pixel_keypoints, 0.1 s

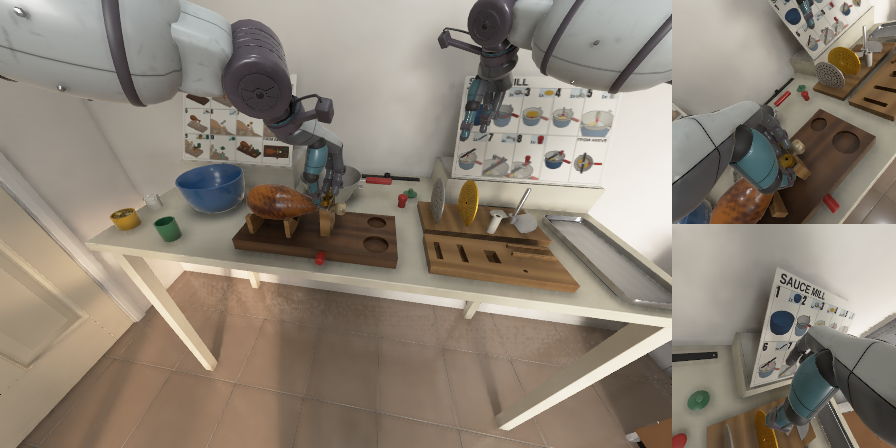R 368 -250 591, 1 81 59, 77 -38 51, 59, tips 21 4 153, 21 112 155, 9 54 93. L -26 -70 491, 1 81 59, -46 53 -71, 34, tips 21 -31 153, 34 -85 154, 9 -85 154. Base. Head 0 37. Camera 393, 0 -80 -59

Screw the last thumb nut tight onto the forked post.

R656277500631362503644354497t500500500i500500500m500500499 L486366498486461490490442510t500500500i500500500m500500500 B500500500 E500500
